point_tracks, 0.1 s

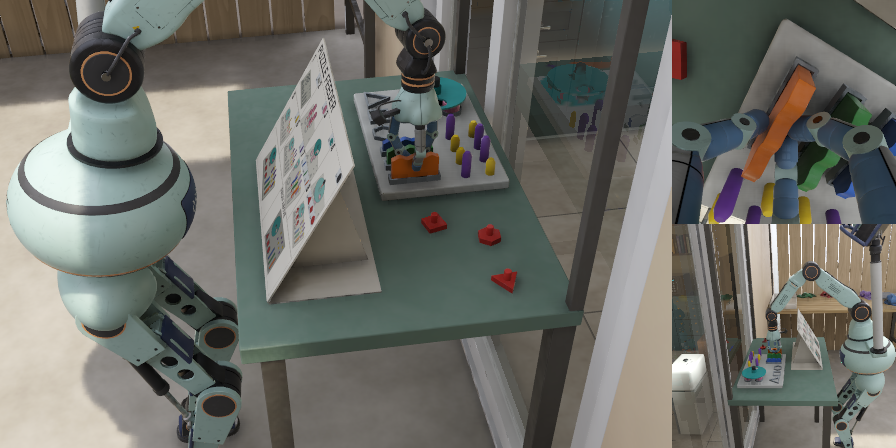R 150 -126 1594, 2 82 58, -9 -57 81, 11, tips 0 -21 147, 10 5 144, -6 5 145. Base. Camera 978, -3 -78 -63
0: (416.0, 100.0, 1.525)
1: (415.0, 161.1, 1.581)
2: (412.2, 152.8, 1.607)
3: (0.000, -0.021, 0.147)
4: (0.010, 0.005, 0.144)
5: (-0.006, 0.005, 0.145)
base: (0.000, 0.000, 0.000)

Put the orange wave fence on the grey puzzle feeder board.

0: (416.0, 100.2, 1.525)
1: (416.0, 164.2, 1.573)
2: (411.2, 150.1, 1.616)
3: (0.000, -0.027, 0.147)
4: (0.020, 0.011, 0.146)
5: (-0.021, 0.012, 0.146)
